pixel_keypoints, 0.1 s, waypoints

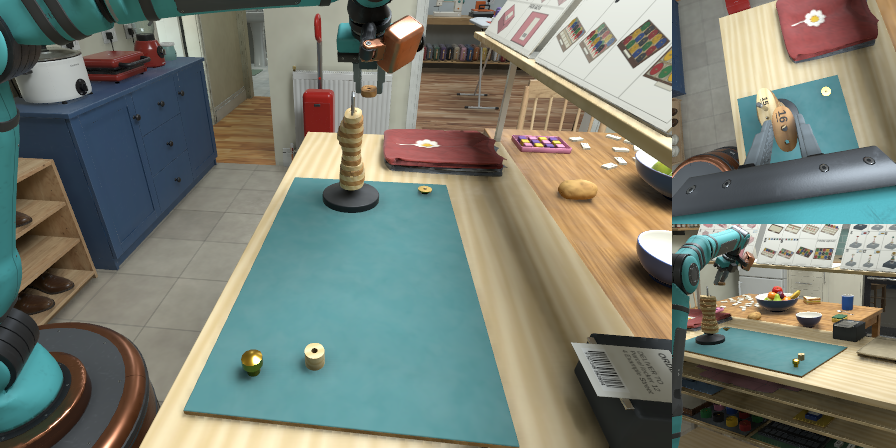R 65 -271 788, 6 47 88, 99 6 -10, 30. Camera 461, 0 -86 -52

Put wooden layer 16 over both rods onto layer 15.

R523199523513279520533280522
